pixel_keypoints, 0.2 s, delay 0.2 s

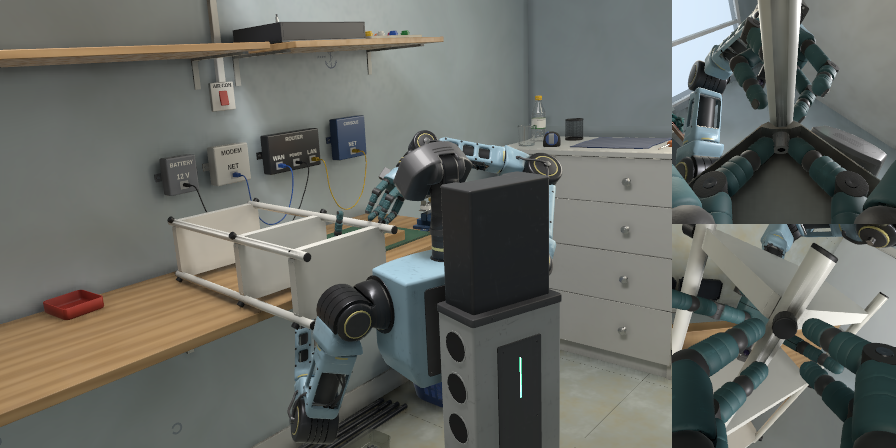R 101 -21 1553, -54 80 -25, -18 -41 -90, 25, tips 19 -21 131, 19 21 131, -19 20 131, -19 -21 131. L 81 23 1545, 66 -75 -4, -60 -50 -62, 112, tips 19 92 115, 19 -92 115, -19 -14 131, -19 10 131. Base. Camera 1346, -8 -97 -23

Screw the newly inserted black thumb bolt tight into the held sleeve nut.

R565429499541489492540484506t500508500i500492500m500492500r500507500 L500567501516492501547531501t500500500i500500500m500512496r500487494 B500500500
